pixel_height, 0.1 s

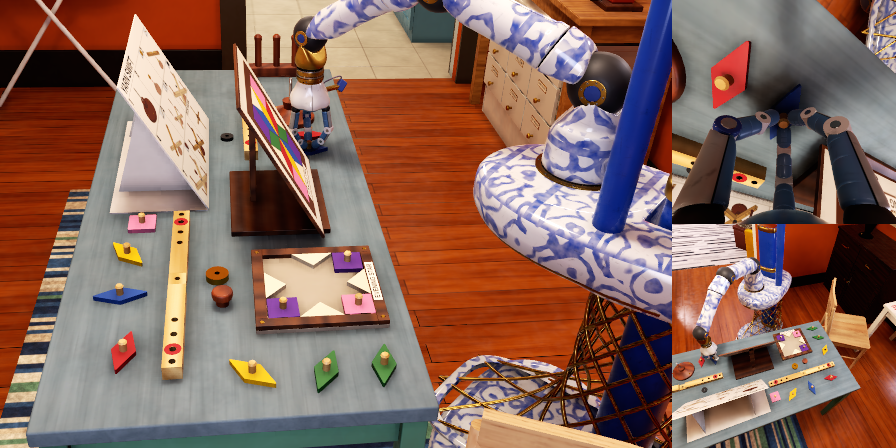R -27 807 1616, 1 100 1, 16 0 -99, 12, tips 0 -15 145, 12 7 145, -12 7 145. Base. Camera 834, 2 54 84, 100 -4 0

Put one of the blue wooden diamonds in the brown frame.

R308140028500500500488t500503499i495497498m504498498
